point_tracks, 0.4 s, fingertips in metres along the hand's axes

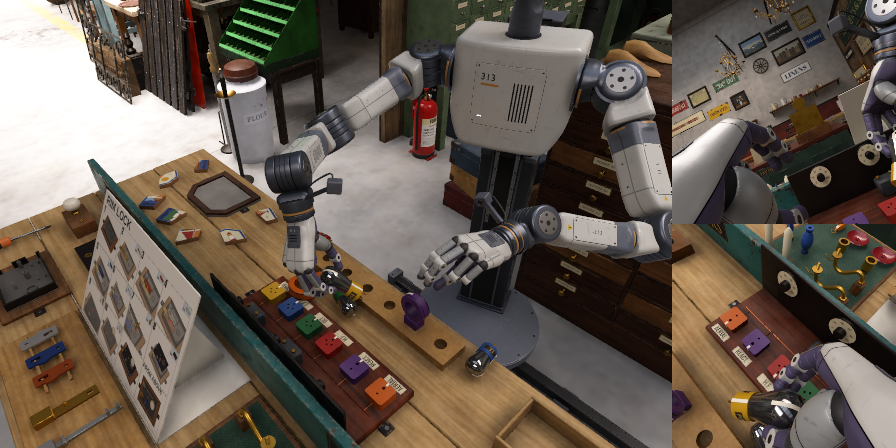R -7 103 923, 54 57 62, -37 82 -44, 36, tips 15 21 124, 24 71 125, 6 74 125, -10 43 56, -22 41 51. L 173 99 838, -68 71 16, 51 31 80, 45, tips 15 -17 124, 24 -77 126, 7 -77 125, -10 -40 65, -22 -39 59. Base. Camera 794, -6 -79 -61
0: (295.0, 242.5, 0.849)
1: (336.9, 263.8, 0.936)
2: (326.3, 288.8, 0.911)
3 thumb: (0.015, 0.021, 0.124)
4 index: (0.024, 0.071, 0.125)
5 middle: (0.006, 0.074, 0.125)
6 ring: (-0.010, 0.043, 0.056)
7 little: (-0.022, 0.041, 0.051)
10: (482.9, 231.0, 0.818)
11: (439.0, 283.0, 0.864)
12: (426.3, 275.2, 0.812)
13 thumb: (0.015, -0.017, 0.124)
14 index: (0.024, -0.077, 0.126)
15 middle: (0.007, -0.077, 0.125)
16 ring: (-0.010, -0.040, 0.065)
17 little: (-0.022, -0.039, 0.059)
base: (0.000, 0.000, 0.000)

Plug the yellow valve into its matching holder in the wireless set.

0: (282.1, 222.5, 0.877)
1: (297.5, 255.7, 0.976)
2: (293.9, 271.5, 0.948)
3 thumb: (0.016, 0.034, 0.121)
4 index: (0.023, 0.063, 0.124)
5 middle: (0.006, 0.068, 0.124)
6 ring: (-0.010, 0.042, 0.056)
7 little: (-0.021, 0.041, 0.051)
10: (482.8, 231.0, 0.818)
11: (439.0, 282.9, 0.864)
12: (426.3, 275.1, 0.812)
15 middle: (0.006, -0.077, 0.125)
16 ring: (-0.010, -0.040, 0.066)
